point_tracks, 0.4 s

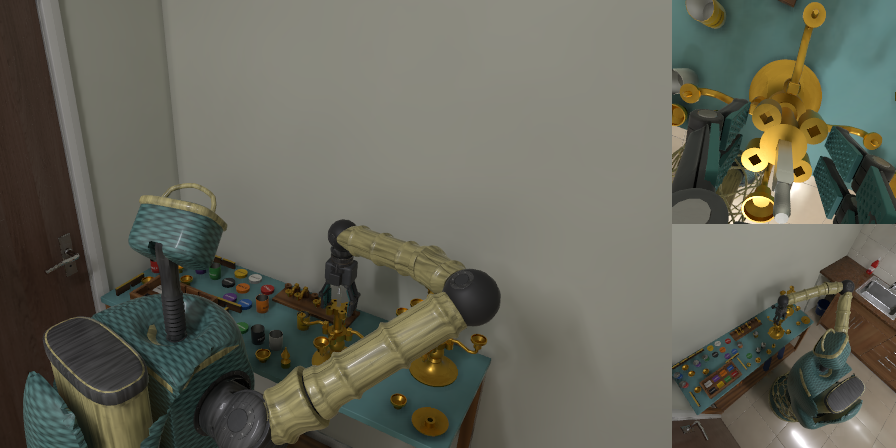R 9 234 1628, -5 88 47, 91 23 -34, 70. Camera 1174, 4 -89 -46
0: (340.3, 268.4, 1.572)
1: (324.1, 298.8, 1.643)
2: (352.1, 307.5, 1.612)

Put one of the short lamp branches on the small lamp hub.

0: (340.6, 240.3, 1.544)
1: (324.3, 272.5, 1.616)
2: (352.7, 280.8, 1.585)
